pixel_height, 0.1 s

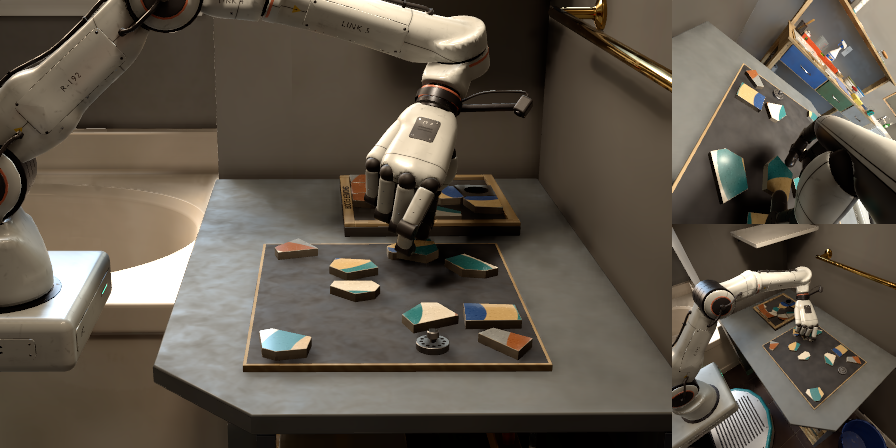R 106 492 1368, -16 99 5, -34 0 -94, 25, tips 24 35 155, 24 98 157, 9 64 90, -14 61 80, -32 59 73. Base. Camera 535, 0 32 95, 100 0 0

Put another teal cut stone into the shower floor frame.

R412233056499474500485t501515495i502486495m500500500r500500500l501500500 B500500500
